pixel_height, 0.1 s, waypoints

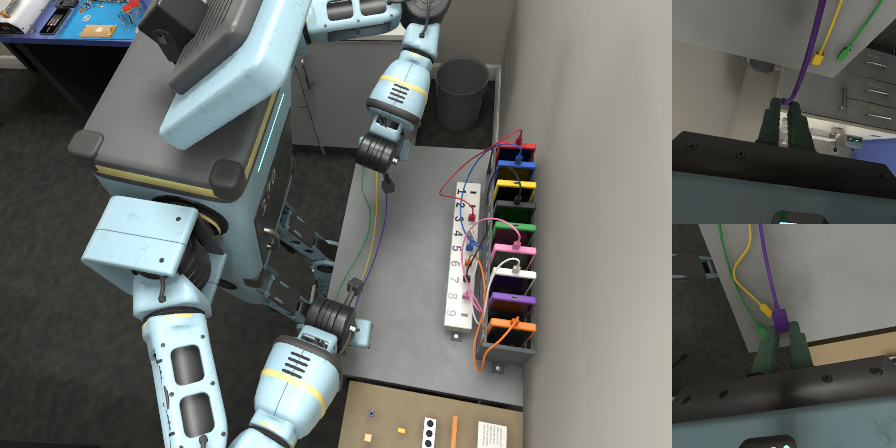R -122 937 239, 3 99 11, 98 0 -19, 14. L -7 898 704, 14 73 67, -98 0 20, 11. Base. Camera 1025, -14 87 48, 99 16 0

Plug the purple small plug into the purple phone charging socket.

R353329104509500498486 L395155143485500502490 B500500500
